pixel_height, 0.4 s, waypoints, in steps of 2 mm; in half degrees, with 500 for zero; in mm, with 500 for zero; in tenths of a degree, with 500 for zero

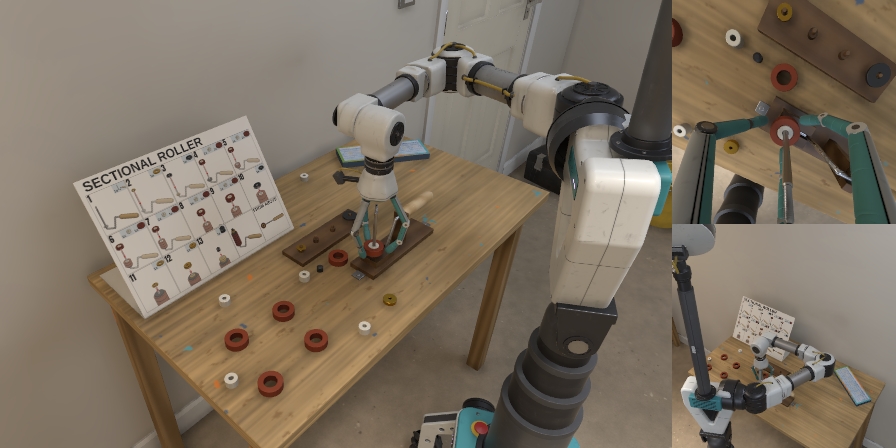R 89 717 886, 0 100 0, 68 0 74, 55, tips 0 -34 199, 29 17 199, -29 17 199. Base. Camera 1555, 0 59 80, 100 -1 0

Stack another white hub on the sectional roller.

R373232438500502500501t500500500i500500500m500500500 B500500500
